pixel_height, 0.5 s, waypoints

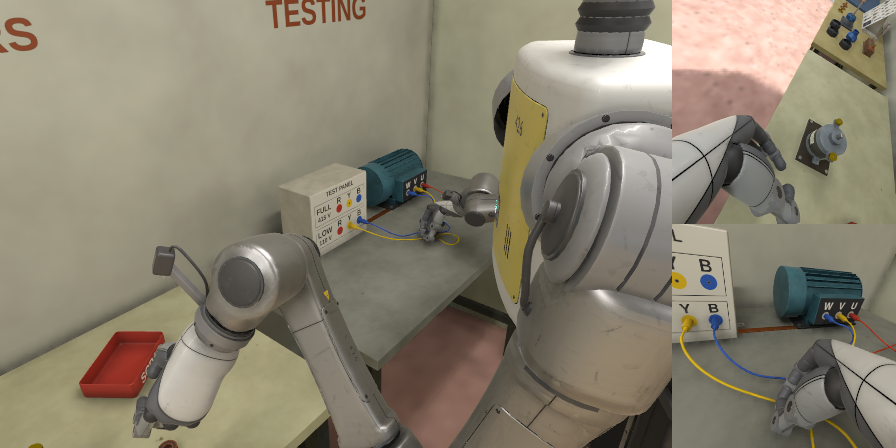R 228 642 1182, -44 89 -9, -22 -1 98, 0, tips 19 45 123, 20 57 125, 7 47 78, -11 44 70. L -246 424 421, -63 57 53, 16 -58 80, 9, tips 17 -33 122, 18 -69 123, 7 -47 80, -11 -44 71. Base. Camera 649, -2 45 90, 100 4 0

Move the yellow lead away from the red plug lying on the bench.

R421228034499500500500t502515494i502486492m500500494r500501494 L147387225500500500501t500500500i499500500m500500500r500500500 B500500500
